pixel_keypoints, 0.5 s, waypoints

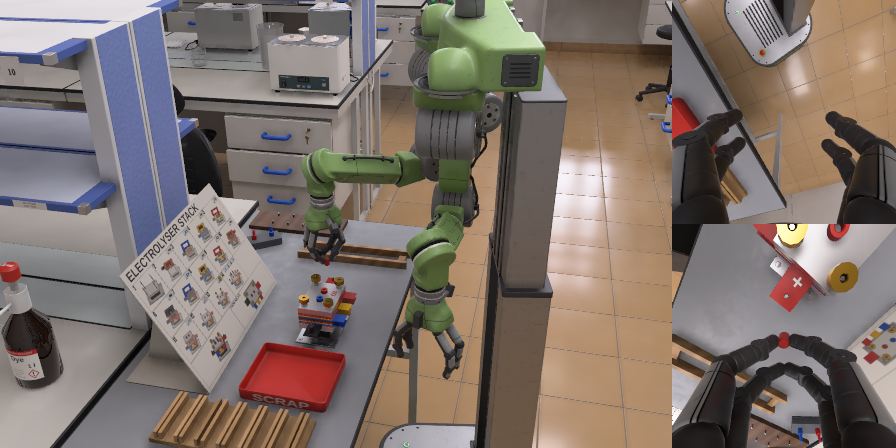R -30 79 1859, 3 86 51, -92 22 -32, 8, tips 18 -12 147, 18 12 146, -18 5 145, -18 -5 145. L 188 274 1468, 4 88 48, 79 27 -56, 93, tips 18 54 147, 18 -54 147, -18 -55 146, -18 55 147. Base. Camera 1076, -4 -88 -48

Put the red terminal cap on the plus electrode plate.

R489491485494552482487554484t500514493i500479490m500484492r500516492 L592626500615714499566681501t500500500i500499500m500499500r500501500 B500500500
